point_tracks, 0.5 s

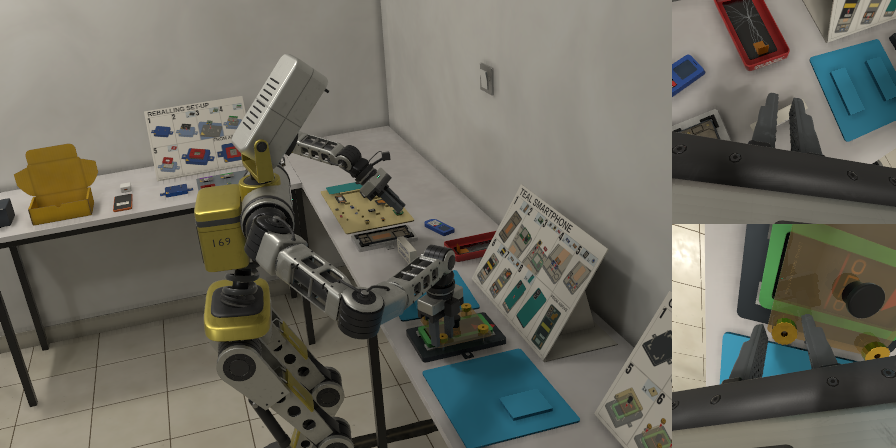R 254 268 1751, 10 90 42, 73 -35 58, 38. L 189 -53 2183, 73 69 3, -37 43 -82, 14. Base. Camera 1835, -10 -90 -42
0: (439.3, 292.2, 1.701)
1: (433.3, 341.0, 1.735)
2: (449.1, 330.2, 1.768)
10: (369.2, 177.5, 2.180)
11: (396.7, 207.7, 2.169)
12: (400.2, 203.0, 2.197)
base: (0.000, 0.000, 0.000)

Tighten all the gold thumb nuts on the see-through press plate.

0: (439.3, 292.0, 1.701)
1: (436.5, 338.7, 1.741)
2: (446.2, 332.1, 1.762)
